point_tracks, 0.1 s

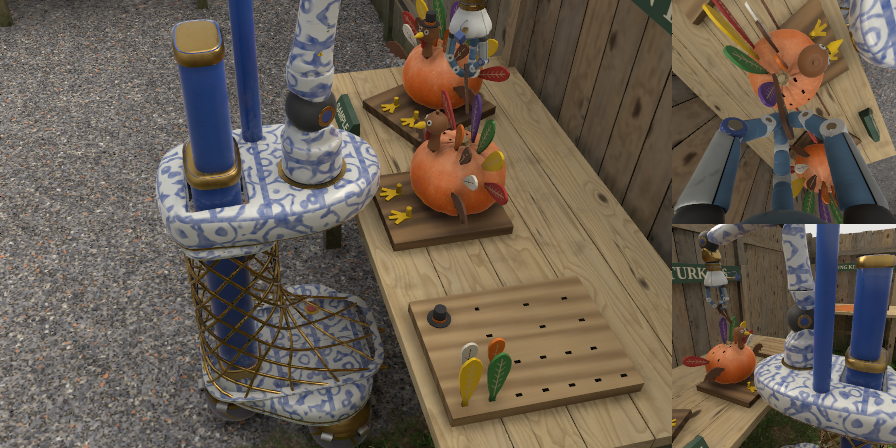R 296 -345 1623, 4 79 61, -60 -46 65, 1, tips 0 -8 144, 9 7 145, -7 0 143. Base. Camera 1230, 0 -73 -68
0: (470.2, 18.4, 1.550)
1: (469.8, 71.5, 1.616)
2: (463.0, 68.4, 1.630)
3: (0.000, -0.008, 0.144)
4: (0.009, 0.007, 0.145)
5: (-0.007, 0.000, 0.143)
base: (0.000, 0.000, 0.000)

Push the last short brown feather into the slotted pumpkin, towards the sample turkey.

0: (460.8, 12.7, 1.593)
1: (461.2, 65.5, 1.655)
2: (450.0, 61.2, 1.675)
3: (0.000, 0.008, 0.133)
4: (-0.015, -0.010, 0.126)
5: (0.014, -0.008, 0.128)
